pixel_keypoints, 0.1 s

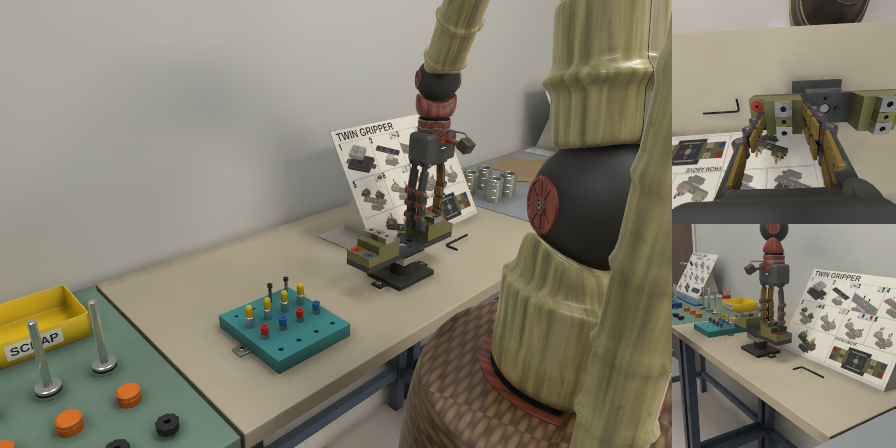R 190 -18 1073, -1 92 39, -73 26 -63, 57. Camera 504, 1 -93 -38

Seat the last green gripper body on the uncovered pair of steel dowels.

R593405501598481498578494504
